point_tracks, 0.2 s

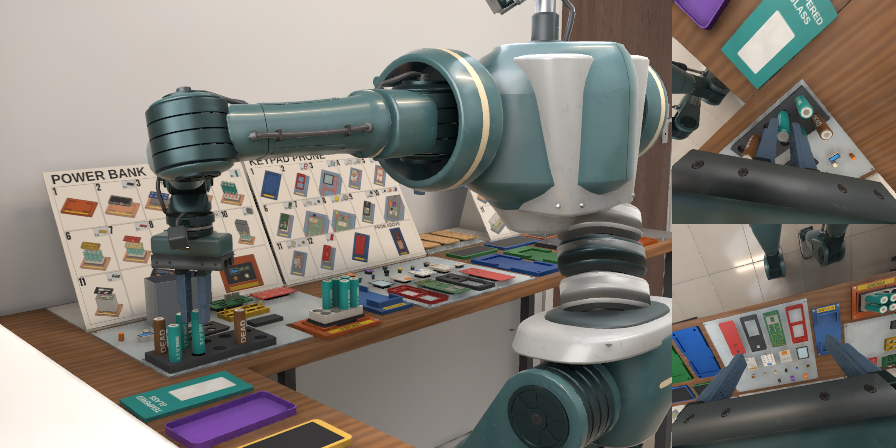R 200 -74 1456, 2 98 17, -76 13 -64, 110. L -208 134 1140, 2 98 17, -97 -3 25, 17. Base. Camera 402, -2 -98 -17
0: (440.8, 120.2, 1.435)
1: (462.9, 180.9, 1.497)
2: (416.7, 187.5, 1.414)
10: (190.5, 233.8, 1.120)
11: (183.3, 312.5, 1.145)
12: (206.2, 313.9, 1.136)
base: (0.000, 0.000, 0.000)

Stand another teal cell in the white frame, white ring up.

0: (440.9, 120.2, 1.435)
1: (463.0, 180.9, 1.497)
2: (416.8, 187.4, 1.414)
10: (201.3, 210.6, 1.125)
11: (199.2, 289.8, 1.148)
12: (211.6, 290.4, 1.143)
